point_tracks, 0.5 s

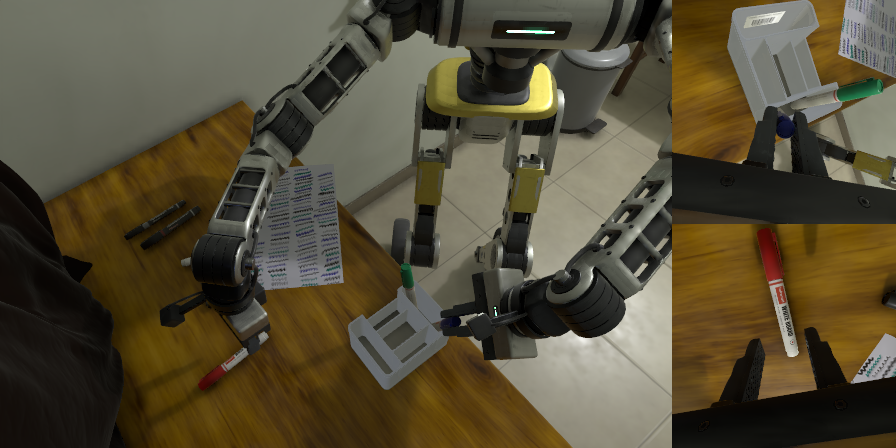R -149 181 742, -1 65 76, -64 -59 49, 40. L 170 144 669, -48 29 83, -6 -95 30, 15. Camera 766, -7 -55 -83
0: (231.3, 295.6, 0.651)
1: (253.7, 347.9, 0.728)
2: (233.7, 321.9, 0.757)
10: (517.3, 310.8, 0.570)
11: (449.3, 309.7, 0.675)
12: (452.4, 333.8, 0.664)

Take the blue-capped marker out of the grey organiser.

0: (209.0, 257.6, 0.604)
1: (250.8, 321.3, 0.666)
2: (240.6, 293.1, 0.708)
10: (524.8, 283.3, 0.524)
11: (451.1, 292.0, 0.626)
12: (453.1, 306.9, 0.620)
